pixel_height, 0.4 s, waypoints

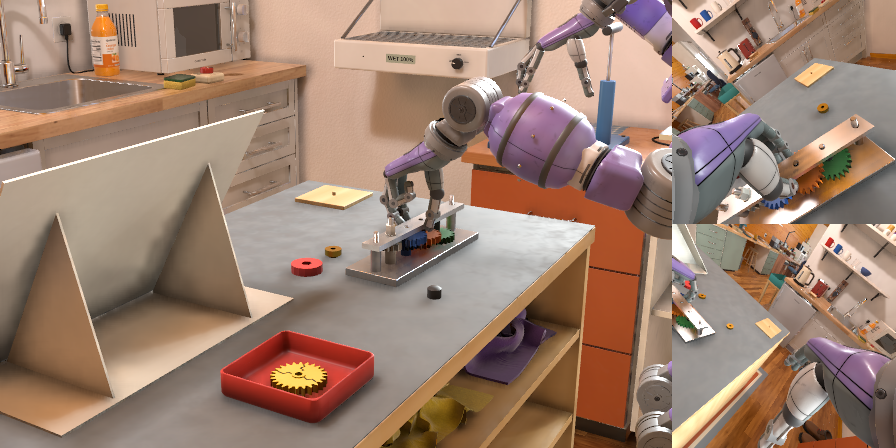R 396 274 1624, 0 100 0, -95 0 32, 96, tips 15 -12 123, 21 106 124, 4 106 125, -13 107 122. L 119 426 1331, 2 100 2, 81 -1 -59, 29, tips 15 -23 125, 24 -66 126, 6 -66 126, -10 -43 56. Base. Camera 489, 0 31 95, 100 1 0

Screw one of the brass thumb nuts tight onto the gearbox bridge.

R554088215 L414215068500500500521t500508500i500488500m500486500r500501505
